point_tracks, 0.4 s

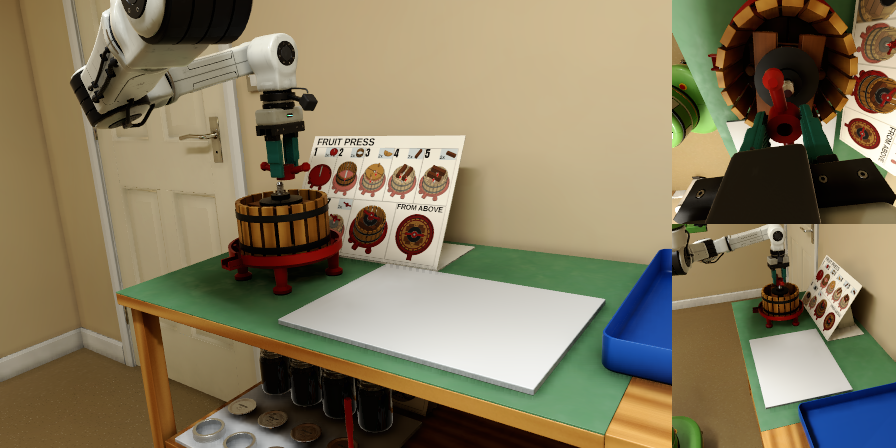R -103 -110 1147, 7 97 23, 55 -23 80, 38. Base. Camera 391, -7 -97 -24
0: (278.1, 108.4, 1.119)
1: (274.8, 171.1, 1.124)
2: (292.5, 166.6, 1.170)
base: (0.000, 0.000, 0.000)

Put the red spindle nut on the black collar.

0: (271.3, 107.2, 1.137)
1: (274.6, 167.5, 1.157)
2: (279.8, 165.9, 1.175)
